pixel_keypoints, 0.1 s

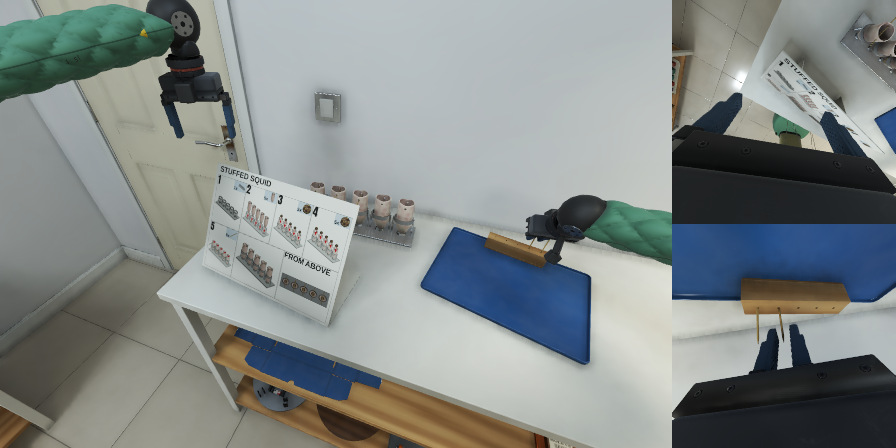R 554 35 818, 16 25 95, -97 -14 21, 17. L -299 -211 675, 0 78 63, 100 0 0, 110. Base. Camera 638, 0 -77 -63

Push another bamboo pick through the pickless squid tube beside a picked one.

R721501501700518503693516499 L353276500398361500341361500 B500500500
